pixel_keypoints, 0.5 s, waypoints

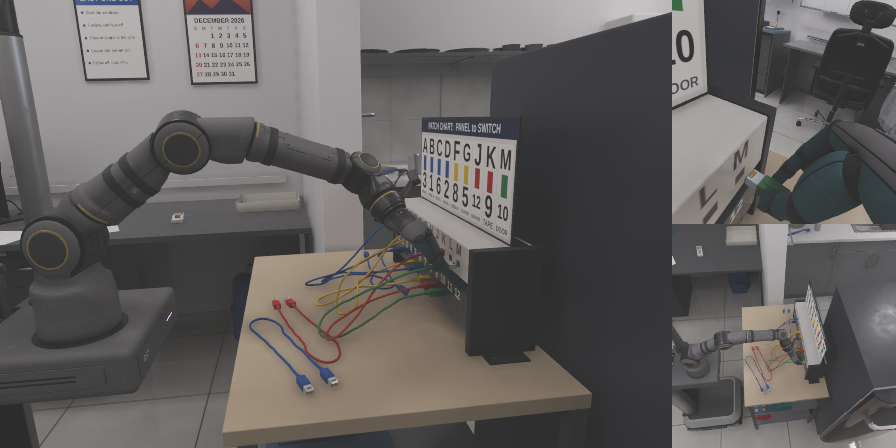R 177 67 767, 57 78 24, 13 20 -97, 4, tips 13 28 105, 13 51 106, 6 38 53. Base. Camera 394, -3 -97 -23

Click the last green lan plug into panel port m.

R569470496599555496605558503t500508498i501492498m500500500 B500500500
